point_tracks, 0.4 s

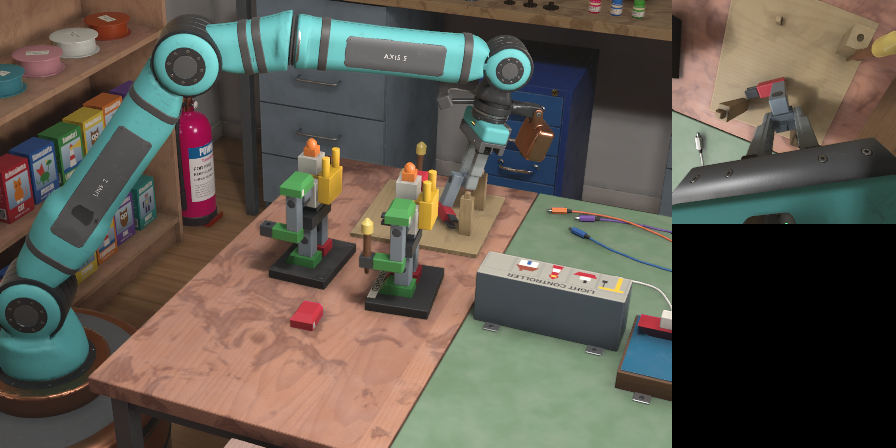R 241 -83 1953, -25 88 41, -21 -46 86, 27. Camera 937, 0 -88 -48
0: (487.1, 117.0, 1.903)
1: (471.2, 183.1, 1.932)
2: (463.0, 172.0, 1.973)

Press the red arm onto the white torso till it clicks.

0: (483.2, 99.9, 1.883)
1: (464.8, 163.9, 1.923)
2: (461.9, 159.4, 1.940)
